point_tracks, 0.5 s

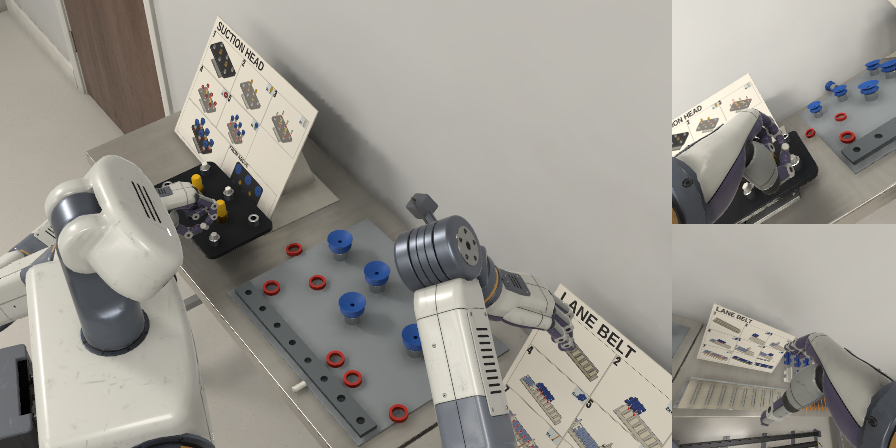R 207 138 1171, 3 71 70, 96 -22 18, 96, tips 15 -12 123, 21 106 124, 4 106 125, -13 107 122, -28 104 102. L -254 6 1910, 52 57 64, -76 65 5, 1, tips 18 -35 106, 19 -57 108, 6 -44 68, -10 -41 60, -22 -41 54. Base. Camera 1445, -3 -71 -70
0: (517.5, 270.2, 1.086)
1: (462.2, 349.3, 1.160)
2: (551.7, 326.5, 1.181)
3: (0.015, -0.012, 0.123)
4: (0.021, 0.106, 0.124)
5: (0.004, 0.106, 0.125)
6: (-0.013, 0.107, 0.122)
7: (-0.028, 0.104, 0.102)
10: (167.0, 190.2, 1.834)
11: (201.6, 229.6, 1.911)
12: (209.6, 222.7, 1.910)
13: (0.018, -0.035, 0.106)
14: (0.019, -0.057, 0.108)
15: (0.006, -0.044, 0.068)
16: (-0.010, -0.041, 0.060)
17: (-0.022, -0.041, 0.054)
base: (0.000, 0.000, 0.000)

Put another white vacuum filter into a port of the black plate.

0: (517.5, 270.1, 1.087)
1: (462.2, 349.2, 1.160)
2: (551.7, 326.4, 1.181)
10: (148.5, 161.7, 1.890)
11: (185.4, 204.5, 1.953)
12: (191.6, 196.9, 1.958)
13: (0.018, -0.037, 0.106)
14: (0.019, -0.055, 0.107)
17: (-0.021, -0.041, 0.053)
